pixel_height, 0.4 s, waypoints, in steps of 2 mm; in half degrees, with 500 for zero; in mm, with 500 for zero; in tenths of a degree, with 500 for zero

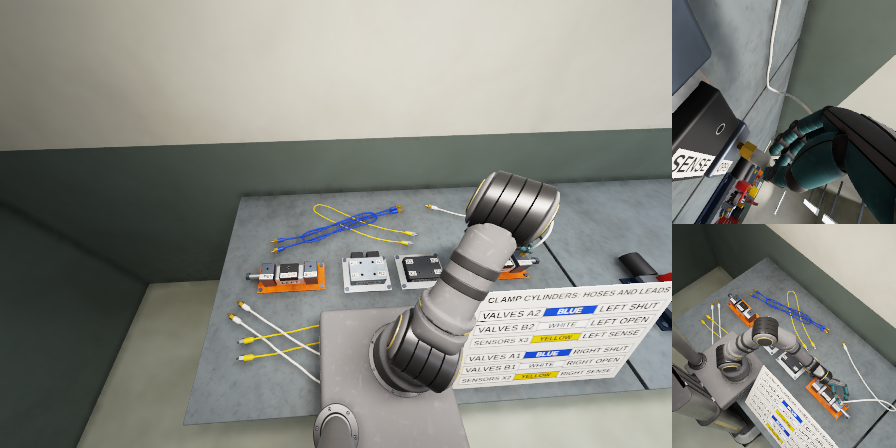R 576 584 339, 82 41 -41, 45 0 89, 8, tips 12 28 105, 20 52 105, 6 44 106. Base. Camera 1543, 0 81 59, 100 0 0

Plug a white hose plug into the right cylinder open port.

R527246479500500500492t503527488i498488495m498487492 B500500500
